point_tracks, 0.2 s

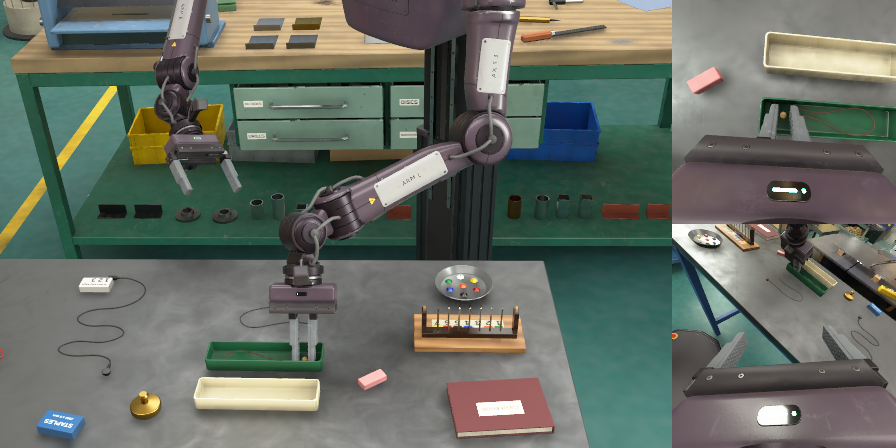R -252 -76 1655, 44 82 -38, -72 7 -69, 110. L -55 222 1389, 0 100 4, -100 0 9, 16. Camera 959, -4 -84 -54
0: (188.9, 139.7, 1.701)
1: (236.7, 184.5, 1.700)
2: (183.5, 187.0, 1.611)
10: (302.3, 283.2, 1.384)
11: (292.2, 353.4, 1.391)
12: (313.2, 353.7, 1.387)

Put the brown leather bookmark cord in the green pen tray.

0: (189.0, 139.7, 1.701)
1: (236.7, 184.5, 1.700)
2: (183.6, 187.0, 1.611)
10: (302.5, 283.2, 1.385)
11: (290.4, 353.3, 1.391)
12: (315.3, 353.7, 1.387)
